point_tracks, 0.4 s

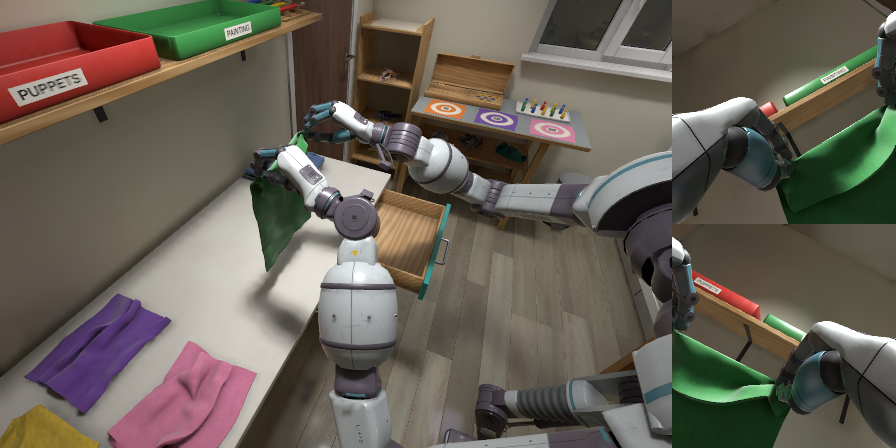R -71 -245 852, -88 18 44, -41 -74 -53, 0, tips 21 54 151, 28 66 153, 5 71 155. L -155 -115 709, -75 -1 66, 36 83 43, 0, tips 22 -53 151, 30 -72 155, 6 -68 153. Base. Camera 1649, 4 -73 -68
0: (348.6, 117.7, 0.800)
1: (310.3, 135.5, 0.857)
2: (306.9, 128.9, 0.847)
3: (0.021, 0.054, 0.151)
4: (0.028, 0.066, 0.153)
5: (0.005, 0.071, 0.155)
10: (302.5, 166.1, 0.630)
11: (268.0, 175.8, 0.713)
12: (263.9, 167.9, 0.705)
13: (0.022, -0.053, 0.151)
14: (0.030, -0.072, 0.155)
15: (0.006, -0.068, 0.153)
base: (0.000, 0.000, 0.000)

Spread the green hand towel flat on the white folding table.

0: (350.9, 120.6, 0.788)
1: (311.9, 138.4, 0.846)
2: (308.5, 131.7, 0.835)
3: (0.026, 0.083, 0.136)
4: (0.029, 0.048, 0.145)
5: (0.007, 0.058, 0.149)
10: (304.3, 170.3, 0.620)
11: (269.0, 179.6, 0.703)
12: (264.9, 171.6, 0.694)
13: (0.026, -0.082, 0.137)
14: (0.029, -0.048, 0.143)
15: (0.007, -0.060, 0.148)
